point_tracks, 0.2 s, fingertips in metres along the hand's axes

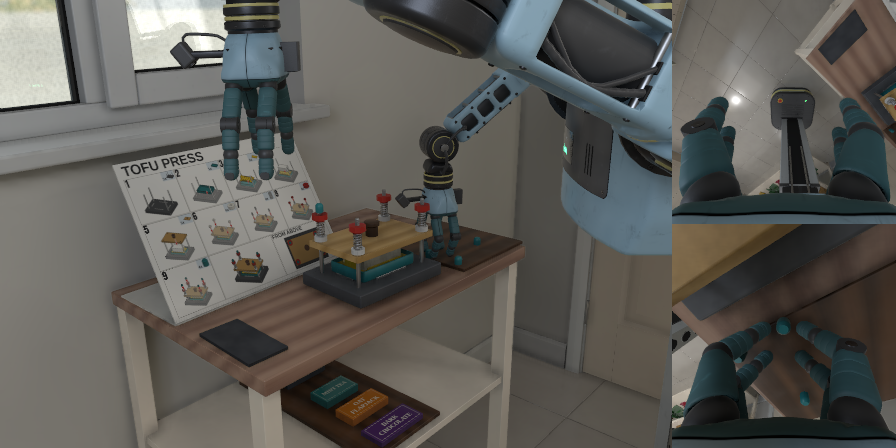R 214 50 1326, 4 95 31, -29 -28 91, 25, tips 19 -21 131, 19 21 131, -19 20 131, -19 -21 131. L -84 -79 715, 4 95 31, 10 -31 95, 112, tips 19 66 131, 19 -66 131, -19 -66 131, -19 66 131. Base. Camera 489, -3 -95 -31
0: (437.0, 191.7, 1.289)
1: (441.0, 250.2, 1.305)
2: (431.6, 243.3, 1.346)
3 thumb: (0.019, -0.021, 0.131)
4 index: (0.019, 0.021, 0.131)
5 middle: (-0.019, 0.020, 0.131)
6 ring: (-0.019, -0.021, 0.131)
10: (252.9, 44.3, 0.679)
11: (272.2, 143.0, 0.778)
12: (247.3, 166.6, 0.653)
13 thumb: (0.019, 0.066, 0.131)
14 index: (0.019, -0.066, 0.131)
15 middle: (-0.019, -0.066, 0.131)
16 ring: (-0.019, 0.066, 0.131)
base: (0.000, 0.000, 0.000)

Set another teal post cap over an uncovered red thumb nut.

0: (437.3, 192.9, 1.289)
1: (441.2, 251.3, 1.305)
2: (431.8, 244.4, 1.347)
4 index: (0.019, 0.020, 0.131)
10: (252.9, 44.4, 0.679)
11: (272.2, 143.0, 0.778)
12: (247.3, 166.8, 0.653)
